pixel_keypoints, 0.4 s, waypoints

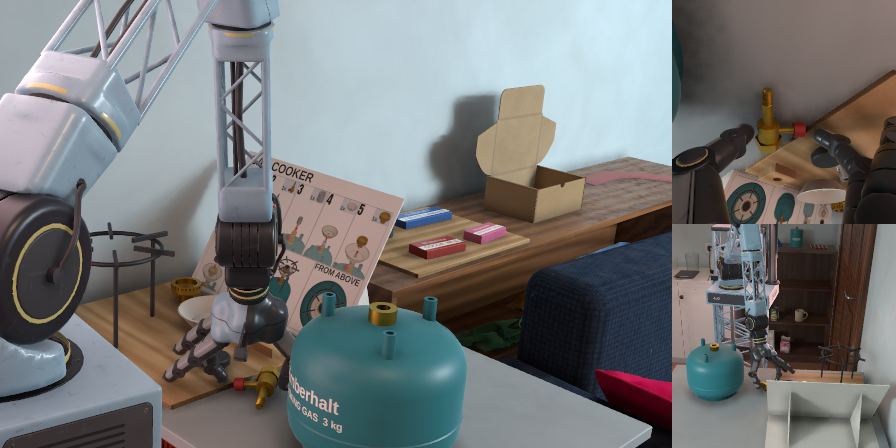R -132 240 1528, -2 79 61, -99 -10 9, 80, tips 0 -53 176, 30 125 157, 0 51 177, -30 125 157. Camera 1454, 7 -95 -30

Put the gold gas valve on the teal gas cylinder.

R411640502449728500386719503t500500500i500499501m500501502r500499501
